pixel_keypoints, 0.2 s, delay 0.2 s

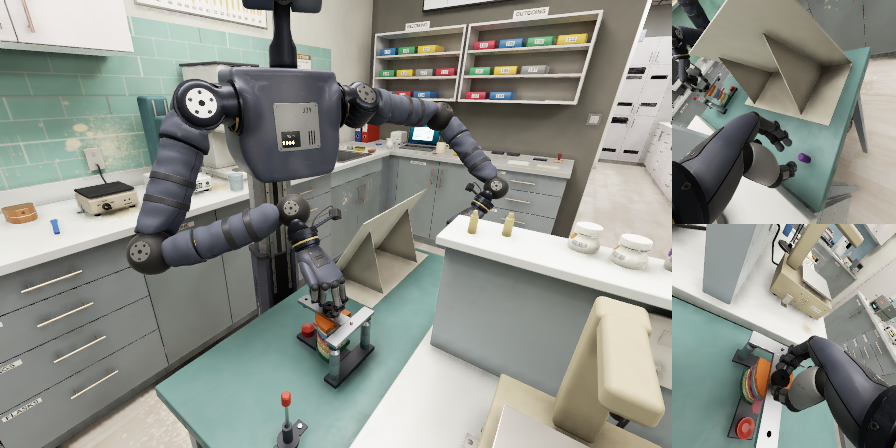R -15 179 684, 0 92 40, 62 31 -72, 22, tips 15 28 124, 24 65 125, 6 64 125, -10 41 58, -21 39 53. L 408 66 1073, -1 92 40, 97 -9 23, 23, tips 15 -28 124, 24 -66 126, 6 -66 125, -10 -40 66, -21 -39 59. Base. Camera 566, 1 -92 -39

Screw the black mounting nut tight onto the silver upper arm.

R493549503492615497494626507t501511497i499493498m500494497r500501498l500501499 L623479500622526499612528501t500500500m500500500r500500500l500500499 B500500500
